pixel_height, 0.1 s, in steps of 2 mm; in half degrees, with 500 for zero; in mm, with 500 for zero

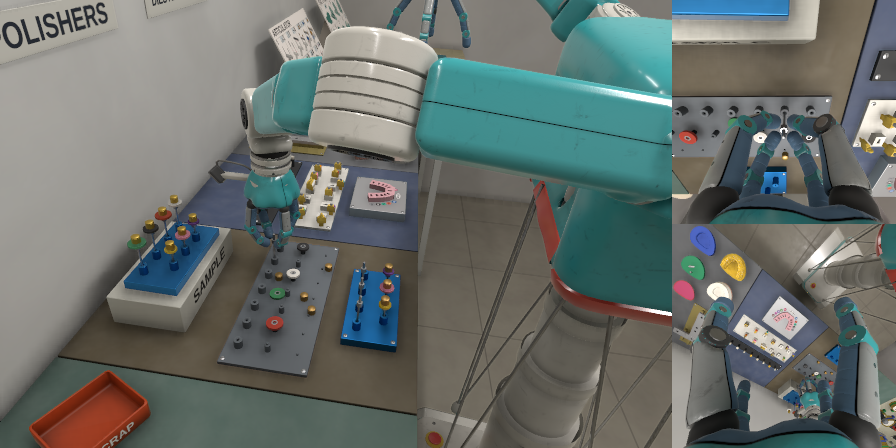R 175 159 884, 0 100 0, -26 0 -97, 126, tips 0 -73 123, 72 0 123, 0 72 123, -72 0 123. L -86 429 610, -1 100 0, -59 0 81, 14, tips 0 14 123, 14 0 123, 0 -14 123, -14 0 123. Camera 1341, 2 55 84, 100 -4 0

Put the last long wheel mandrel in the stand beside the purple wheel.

R426037591500500500500 L272237455500500500492t500496500i495500500m500505500r505500500
